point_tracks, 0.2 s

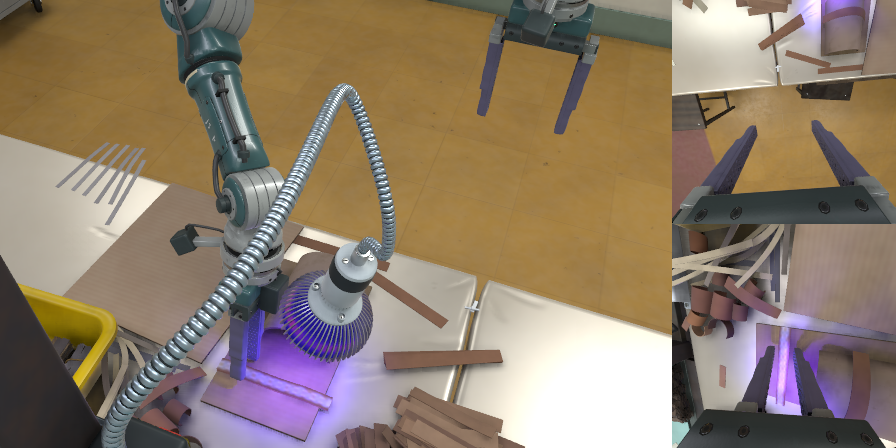R -111 166 771, -12 85 52, 36 -45 82, 27. L 221 -131 744, -2 68 73, -93 -28 23, 80. Camera 710, 1 -68 -73
0: (249.4, 280.6, 0.708)
1: (235.2, 370.8, 0.752)
2: (253.3, 346.9, 0.790)
10: (548.4, 19.2, 0.656)
11: (479.8, 102.4, 0.756)
12: (564.4, 122.2, 0.732)

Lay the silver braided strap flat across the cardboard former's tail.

0: (243.4, 261.6, 0.701)
1: (227.5, 355.0, 0.742)
2: (248.0, 329.3, 0.785)
10: (548.2, 19.2, 0.656)
11: (479.7, 102.3, 0.756)
12: (564.3, 122.2, 0.732)
